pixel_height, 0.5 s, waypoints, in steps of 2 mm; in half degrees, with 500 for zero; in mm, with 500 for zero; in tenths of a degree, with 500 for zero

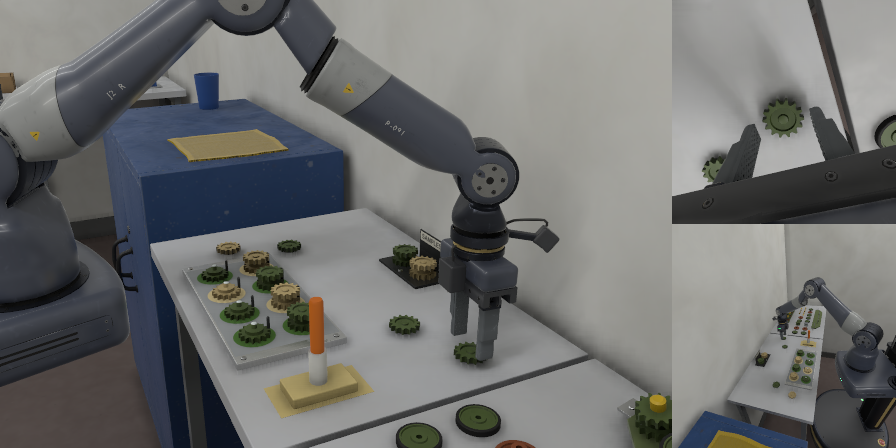R 170 443 744, -1 100 0, 33 0 -94, 54. Base. Camera 1275, 0 36 93, 100 1 0

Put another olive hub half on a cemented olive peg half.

R470347408500500500457 B500500500
